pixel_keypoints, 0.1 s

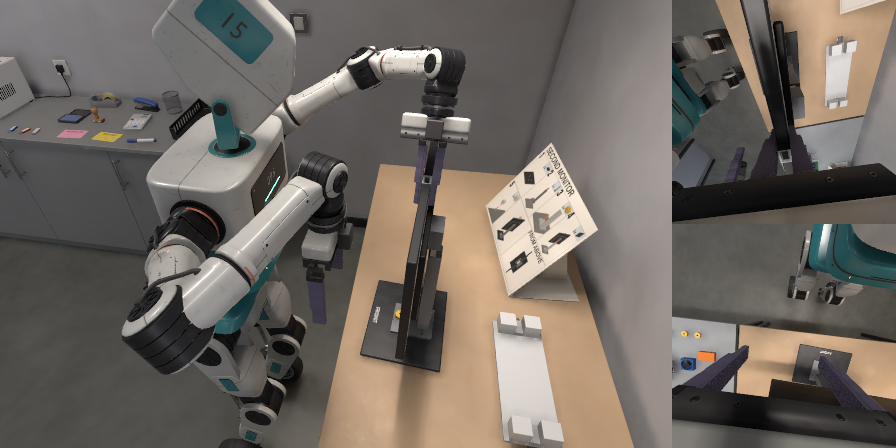R -14 123 822, 2 76 65, 22 -63 74, 128. L 182 -53 889, -9 96 28, 97 15 -21, 18. Base. Camera 965, -2 -76 -65

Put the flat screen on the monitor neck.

R488524500481640500499553500 L595373504591462506581460502 B500500500
